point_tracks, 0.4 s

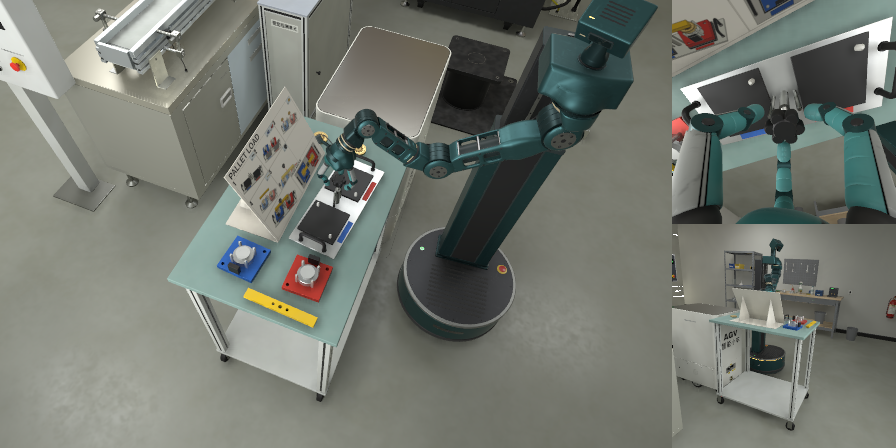R 8 -143 1466, -5 55 84, 96 -21 19, 55, tips 0 -36 152, 31 18 152, -31 18 152. Base. Camera 2128, 5 -55 -83
0: (339.7, 153.7, 1.365)
1: (326.3, 181.1, 1.458)
2: (348.7, 176.5, 1.473)
3: (0.000, -0.036, 0.152)
4: (0.031, 0.018, 0.152)
5: (-0.031, 0.018, 0.152)
base: (0.000, 0.000, 0.000)

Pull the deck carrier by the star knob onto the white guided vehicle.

0: (339.7, 154.3, 1.368)
1: (327.0, 183.5, 1.456)
2: (347.6, 175.3, 1.479)
4: (0.032, 0.019, 0.152)
5: (-0.032, 0.018, 0.152)
